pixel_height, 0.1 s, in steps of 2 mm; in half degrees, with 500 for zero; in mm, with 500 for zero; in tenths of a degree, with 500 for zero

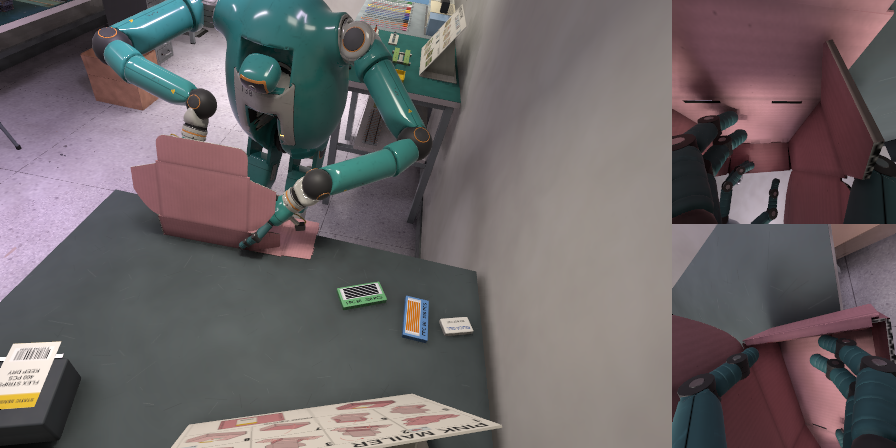R -323 675 779, -22 85 -48, 37 53 77, 61, tips 0 -37 145, 12 45 147, -12 37 147. L -138 728 719, -70 72 -3, -6 -10 -99, 88, tips 0 51 146, 12 -57 145, -12 -50 147. Base. Camera 1558, 8 68 73, 99 -12 0

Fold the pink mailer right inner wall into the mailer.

R175194440500493502487t500498500i500487500m500501500 L249234408496500498485t500498500i500509502m500500500 B500500500
